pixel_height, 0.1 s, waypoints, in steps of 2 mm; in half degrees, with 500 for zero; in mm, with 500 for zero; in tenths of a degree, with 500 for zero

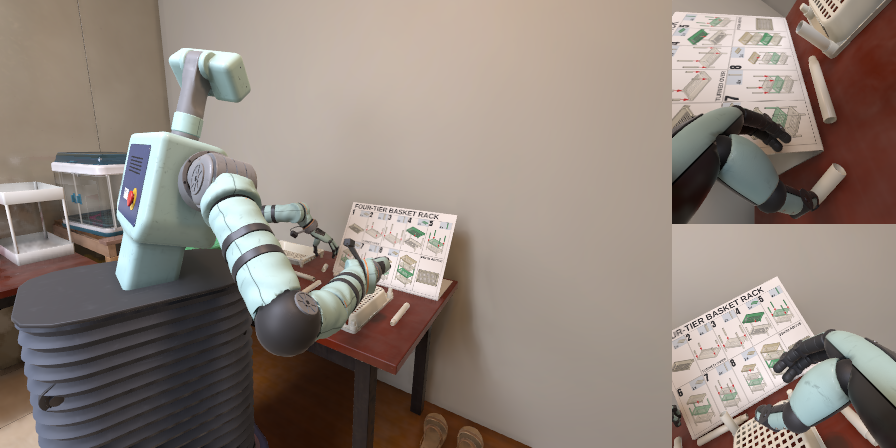R 99 324 863, -28 31 91, 95 -1 30, 36, tips 13 15 104, 20 64 105, 5 64 106. L -35 427 1225, 7 97 24, -98 2 18, 55, tips 13 -6 104, 20 -73 105, 5 -73 105. Base. Camera 1109, 0 24 97, 100 -2 0

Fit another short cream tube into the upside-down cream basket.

R369262393500500500501t500499500i500499500m500500500 L323257333501500502501t500500500i500500500m500500500 B501500500
